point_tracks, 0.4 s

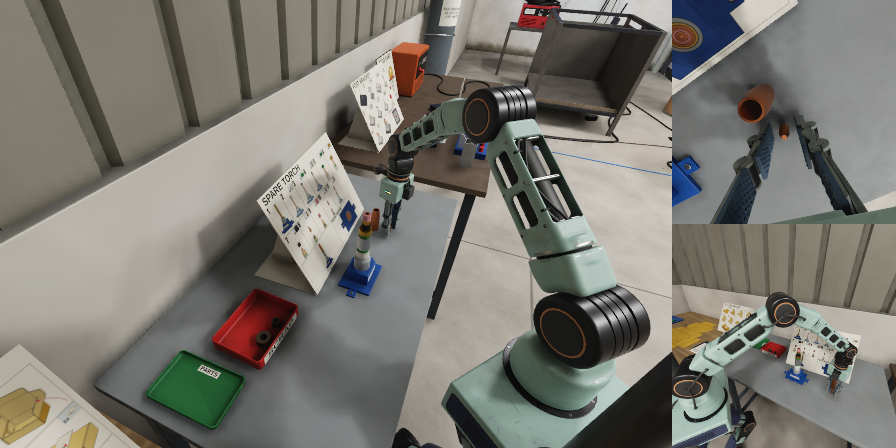R 173 5 1116, -4 78 63, 61 -48 63, 31. Base. Camera 721, 3 -78 -62
0: (394.0, 193.6, 1.041)
1: (384.5, 228.5, 1.100)
2: (392.7, 220.9, 1.132)
base: (0.000, 0.000, 0.000)

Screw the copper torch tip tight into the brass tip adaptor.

0: (394.1, 193.8, 1.041)
1: (387.1, 226.2, 1.110)
2: (390.4, 223.2, 1.122)
